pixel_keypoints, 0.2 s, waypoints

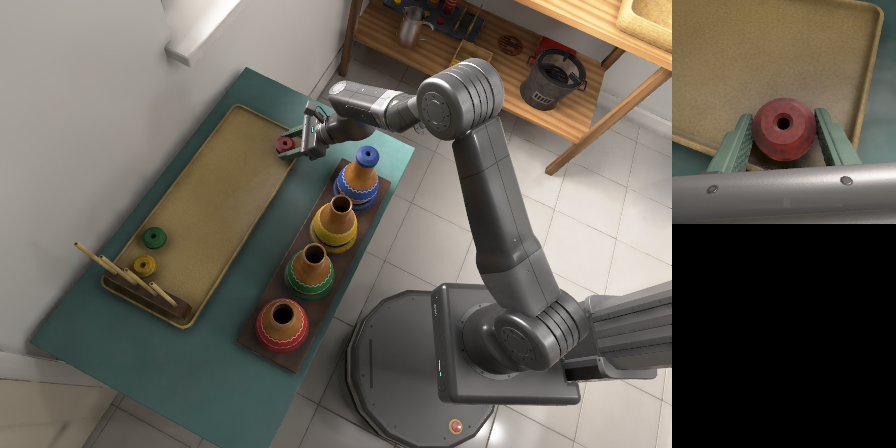R -134 -206 1121, -84 18 51, 5 -92 40, 53. Base. Camera 991, 13 -38 -91

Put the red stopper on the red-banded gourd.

R486363500448390507449375493 B500500500
